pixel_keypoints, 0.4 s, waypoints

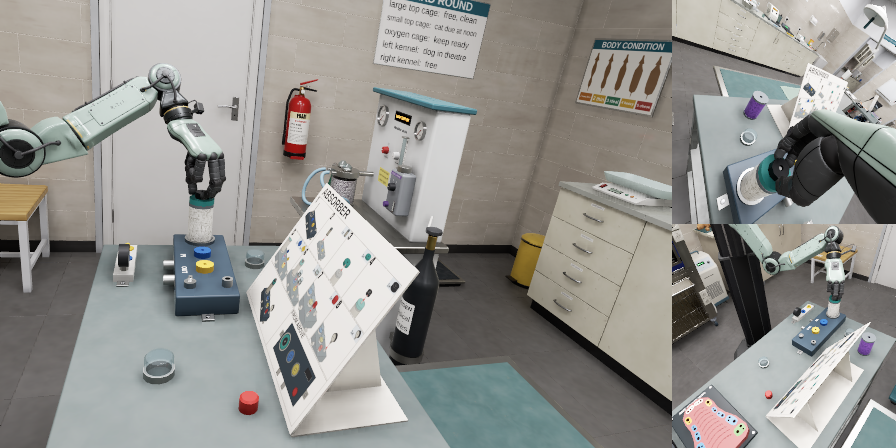R -318 -81 1132, -14 93 33, 83 30 -48, 21, tips 10 35 147, 32 75 149, 8 74 149, -14 51 68. Base. Camera 524, 15 -93 -33

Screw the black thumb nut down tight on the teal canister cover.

R369373500364446498371449503t525533487i496484494m499487494r500500500
